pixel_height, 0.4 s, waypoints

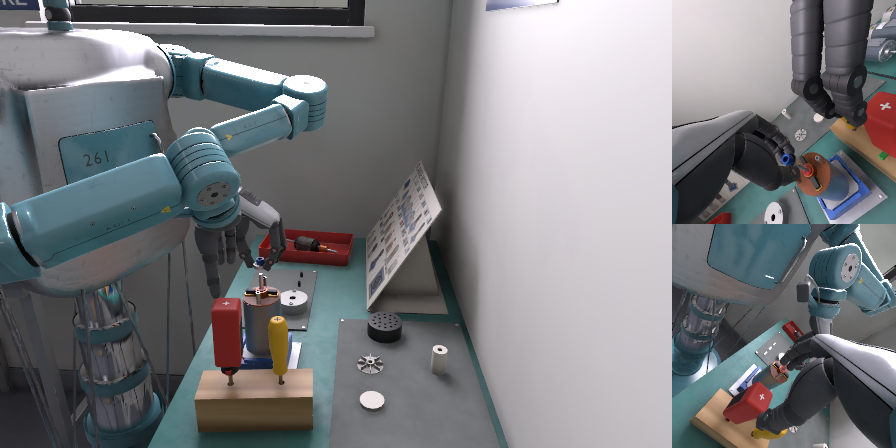R -169 343 641, 0 100 6, -5 -6 100, 77, tips 15 1 124, 24 92 125, 7 93 125. L -132 392 775, 0 100 0, -100 0 5, 15, tips 15 -30 124, 23 -61 125, 6 -59 126. Base. Camera 619, 1 38 93, 100 -1 0

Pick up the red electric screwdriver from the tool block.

R226307210500500500491t500508500i500497500m500496500 L260270205500500500485t500493499i500504499m500503499 B500500500
